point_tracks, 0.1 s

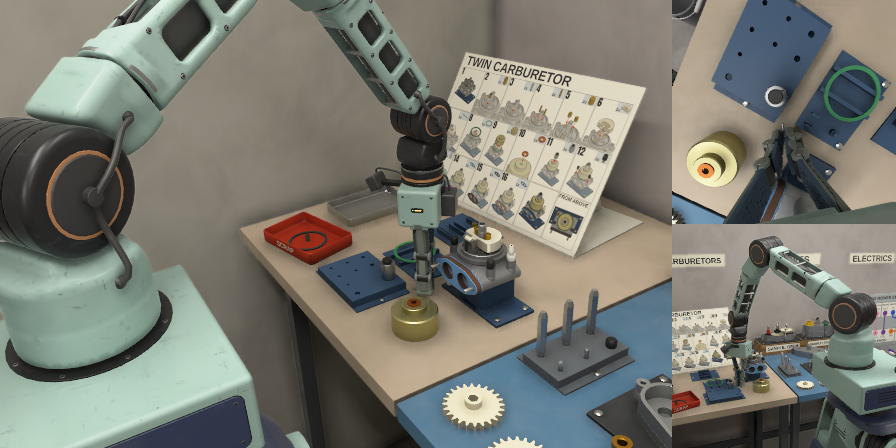R 146 93 1084, 9 89 45, 29 -46 84, 6. Base. Camera 610, -9 -88 -46
0: (422.5, 214.5, 1.029)
1: (422.9, 284.5, 1.073)
2: (425.7, 276.1, 1.095)
base: (0.000, 0.000, 0.000)

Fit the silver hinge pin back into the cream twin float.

0: (420.2, 216.2, 1.027)
1: (420.3, 286.7, 1.070)
2: (423.4, 277.6, 1.093)
